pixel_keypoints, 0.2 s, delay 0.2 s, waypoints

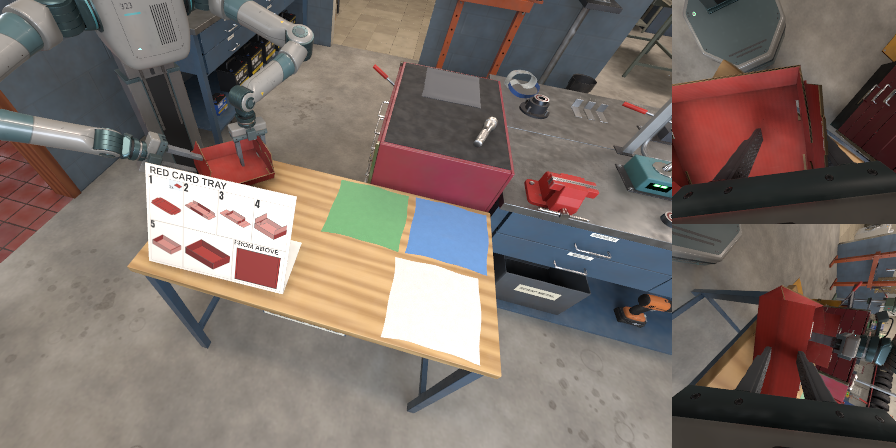R -498 -213 1104, 64 9 76, 57 -72 -40, 47. L -331 -259 1245, -7 62 78, 86 -36 36, 80. Base. Camera 1650, 8 -62 -78

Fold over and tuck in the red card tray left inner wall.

R327397508358423509367398506 L412365504428399502407409506 B500500500
